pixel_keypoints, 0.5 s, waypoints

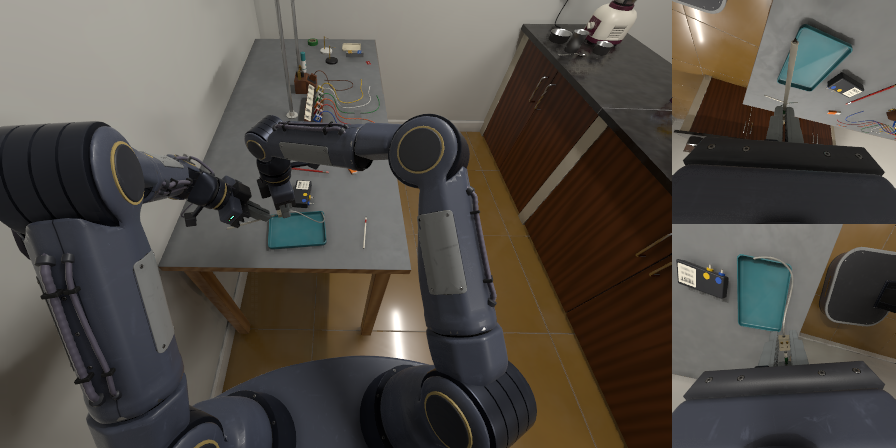R -132 -36 744, 0 58 82, 35 77 -54, 15. L -180 -23 732, 58 30 76, -35 -75 56, 4. Camera 766, 0 -60 -80

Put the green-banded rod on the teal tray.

R437429497444474492447483503 L387459500427482497429488503
